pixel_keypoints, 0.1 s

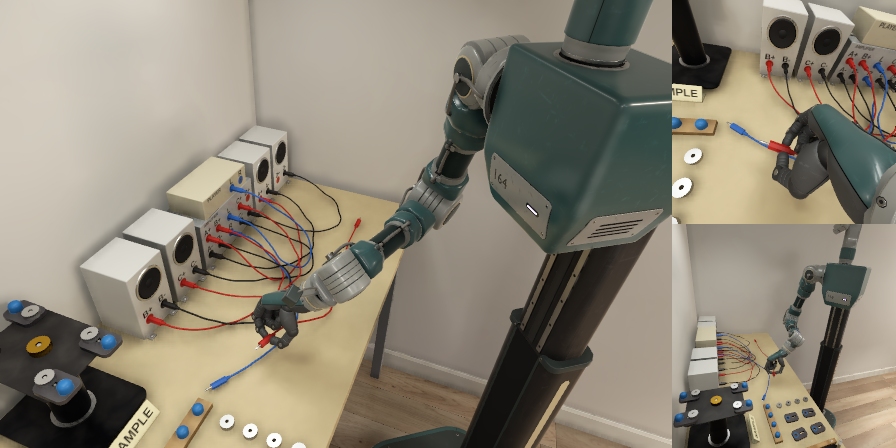R -129 226 865, -28 91 29, -75 -40 53, 1, tips 18 34 106, 18 58 108, 6 44 69, -10 40 61, -21 40 55. Base. Camera 776, 4 -80 -60

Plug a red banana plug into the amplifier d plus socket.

R452557527438640529432633527t501507497i501494497m500500497r500500498l500500498 B500500500
